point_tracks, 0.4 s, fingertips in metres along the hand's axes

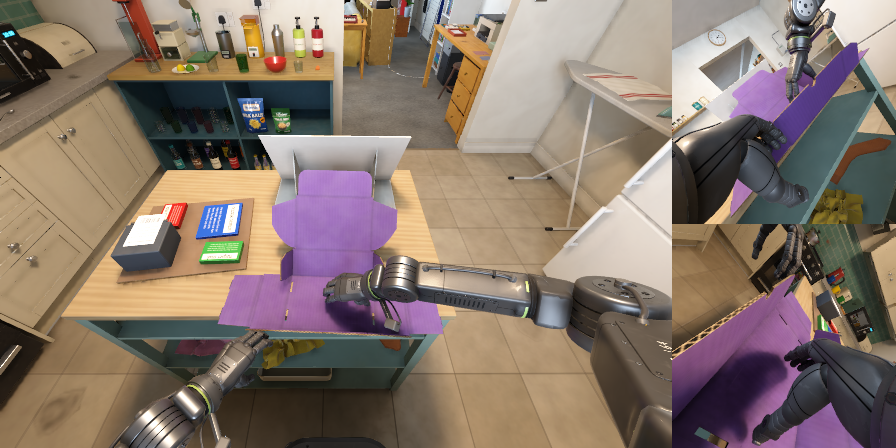R 28 189 652, 1 48 88, -99 -10 7, 81, tips 13 -11 103, 18 89 104, 3 89 105, -10 90 102, -23 85 87. L -161 285 555, 21 37 90, -41 87 -26, 60, tips 13 -3 104, 18 -75 105, 4 -75 105, -11 -76 102, -23 -76 91. Base. Head 0 47. Camera 1493, 0 -68 -73
0: (347.7, 286.7, 0.547)
1: (366.8, 302.5, 0.649)
2: (326.1, 297.5, 0.656)
3 thumb: (0.013, -0.011, 0.103)
4 index: (0.018, 0.089, 0.104)
5 middle: (0.003, 0.089, 0.105)
6 ring: (-0.010, 0.090, 0.102)
7 little: (-0.023, 0.085, 0.087)
10: (224.3, 365.5, 0.446)
11: (248.7, 378.4, 0.544)
12: (267.3, 340.1, 0.565)
13 thumb: (0.013, -0.003, 0.104)
14 index: (0.018, -0.075, 0.105)
15 middle: (0.004, -0.075, 0.105)
16 ring: (-0.011, -0.076, 0.102)
17 little: (-0.023, -0.076, 0.091)
base: (0.000, 0.000, 0.000)
head: (0.001, 0.819)

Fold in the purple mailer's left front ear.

0: (349.0, 311.6, 0.534)
1: (367.5, 312.7, 0.647)
2: (326.4, 309.8, 0.650)
3 thumb: (0.013, -0.012, 0.103)
7 little: (-0.024, 0.087, 0.086)
10: (213.5, 362.7, 0.452)
11: (237.4, 377.2, 0.549)
12: (257.9, 339.9, 0.571)
15 middle: (0.004, -0.076, 0.105)
17 little: (-0.023, -0.077, 0.091)
